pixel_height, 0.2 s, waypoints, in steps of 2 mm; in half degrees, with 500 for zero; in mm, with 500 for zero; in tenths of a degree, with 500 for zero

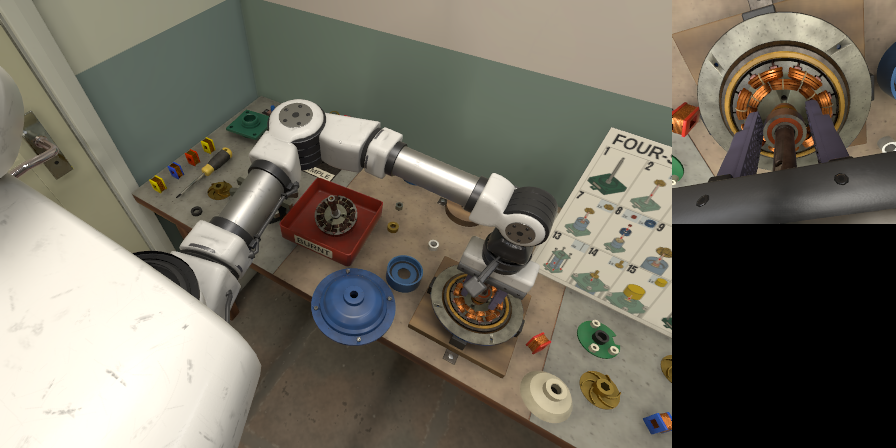R 261 623 339, 0 100 0, -84 0 54, 41. Base. Camera 1499, 0 77 63, 100 1 0

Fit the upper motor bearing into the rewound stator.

R480292442500500501500 B500500500
